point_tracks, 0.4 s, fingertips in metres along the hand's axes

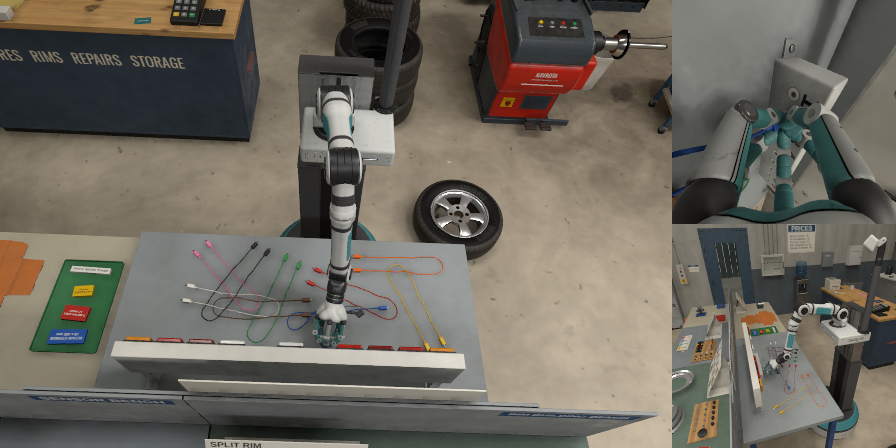R -32 404 1514, -18 98 10, -65 -4 -76, 5, tips 0 -16 144, 6 -6 139, 5 5 139, -6 7 141, -16 2 143. Base. Camera 2393, 4 -54 -84
0: (331.7, 308.8, 1.501)
1: (327.9, 342.3, 1.523)
2: (322.9, 343.5, 1.504)
3 thumb: (0.000, -0.016, 0.144)
4 index: (0.006, -0.006, 0.139)
5 middle: (0.005, 0.005, 0.139)
6 ring: (-0.006, 0.007, 0.141)
7 little: (-0.016, 0.002, 0.143)
base: (0.000, 0.000, 0.000)

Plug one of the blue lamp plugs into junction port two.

0: (331.7, 312.6, 1.495)
1: (327.8, 346.2, 1.516)
2: (322.8, 347.5, 1.497)
3 thumb: (0.000, 0.006, 0.130)
4 index: (-0.011, 0.003, 0.124)
5 middle: (-0.007, -0.010, 0.124)
6 ring: (0.008, -0.011, 0.123)
7 little: (0.013, 0.003, 0.122)
base: (0.000, 0.000, -0.001)
